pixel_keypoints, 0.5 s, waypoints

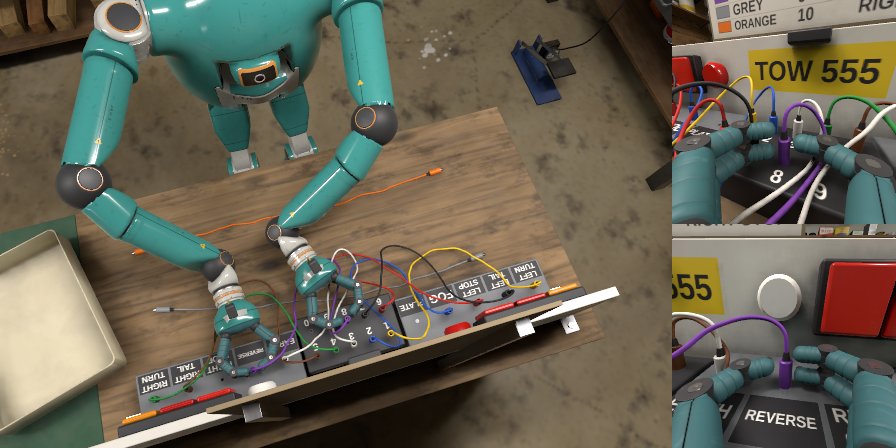R -157 290 1005, 38 87 -32, -92 32 -23, 18, tips 0 -18 130, 12 17 130, -12 17 130. L 26 194 1039, 60 75 -27, -80 57 -18, 17, tips 0 17 129, 12 -16 130, -12 -16 130. Base. Camera 1110, 1 -35 -94

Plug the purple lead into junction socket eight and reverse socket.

R399636502429714503408727502t500499500i500501500m500500500 L477573504503652504520633505t500504500i500498500m500499500 B500500500
